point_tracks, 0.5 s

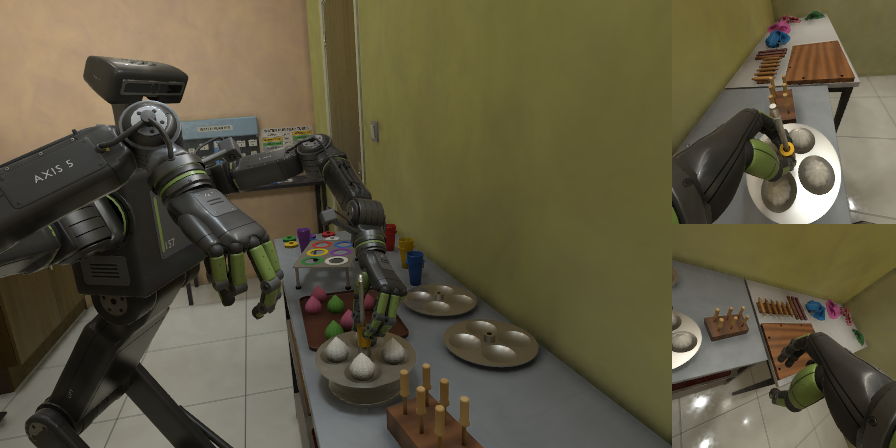R -108 90 501, 6 96 26, 84 9 -54, 42, tips 15 18 124, 24 76 125, 7 75 125, -10 40 66, -22 39 59. L 51 183 741, -29 96 -2, -60 -17 78, 16, tips 15 -30 125, 23 -62 125, 6 -61 126, -10 -43 56, -22 -42 51. Base. Camera 479, -7 -97 -25
0: (231.6, 200.4, 0.471)
1: (226.1, 294.0, 0.518)
2: (263.5, 303.7, 0.485)
3: (0.015, 0.018, 0.124)
4: (0.024, 0.076, 0.125)
5: (0.007, 0.075, 0.125)
6: (-0.010, 0.040, 0.066)
7: (-0.022, 0.039, 0.059)
10: (383.7, 261.8, 0.744)
11: (357.2, 323.3, 0.755)
12: (370.8, 330.7, 0.727)
13: (0.015, -0.030, 0.125)
14: (0.023, -0.062, 0.125)
15: (0.006, -0.061, 0.126)
16: (-0.010, -0.043, 0.056)
17: (-0.022, -0.042, 0.051)
base: (0.000, 0.000, 0.000)

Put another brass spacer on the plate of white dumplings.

0: (231.1, 200.7, 0.471)
1: (225.7, 294.3, 0.518)
2: (263.0, 304.0, 0.485)
5: (0.006, 0.076, 0.125)
7: (-0.021, 0.039, 0.059)
10: (383.1, 266.7, 0.747)
11: (355.5, 327.1, 0.761)
12: (371.7, 336.3, 0.727)
13: (0.015, -0.025, 0.125)
14: (0.024, -0.066, 0.125)
15: (0.006, -0.066, 0.126)
16: (-0.011, -0.043, 0.055)
17: (-0.021, -0.041, 0.051)
